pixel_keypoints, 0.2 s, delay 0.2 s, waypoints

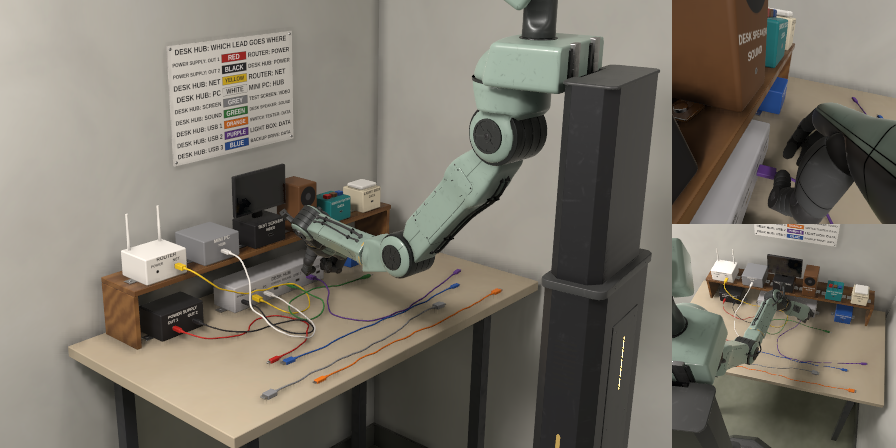R -51 130 2543, -29 74 61, 76 -21 61, 9, tips 22 36 128, 24 76 131, 8 52 88, -13 49 77. Base. Camera 1760, 0 -95 -32

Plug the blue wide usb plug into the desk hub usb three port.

R499519484481571483492566485t500498500i499501499m500501501r500500502 B499500500
